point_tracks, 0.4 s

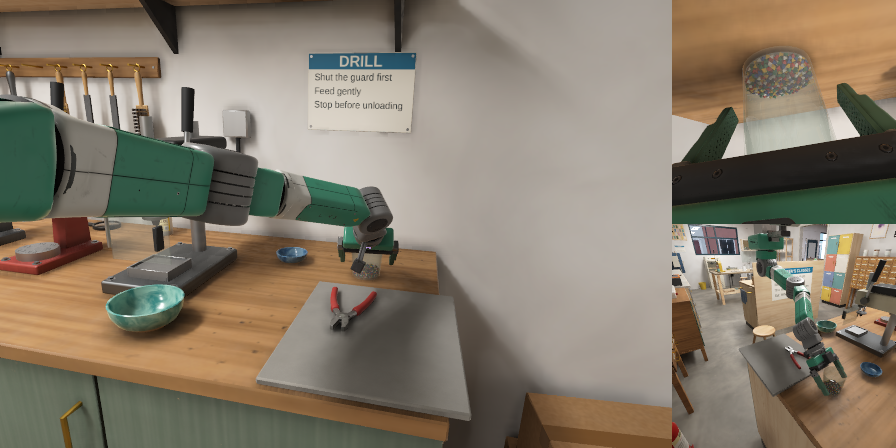R 78 85 973, 4 50 86, -100 -5 8, 110. Camera 1239, 3 -96 -26
0: (367.6, 234.2, 0.870)
1: (392.4, 258.7, 0.968)
2: (340.1, 255.7, 0.978)

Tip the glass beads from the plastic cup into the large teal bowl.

0: (367.7, 235.0, 0.873)
1: (392.4, 259.2, 0.971)
2: (340.3, 256.2, 0.982)
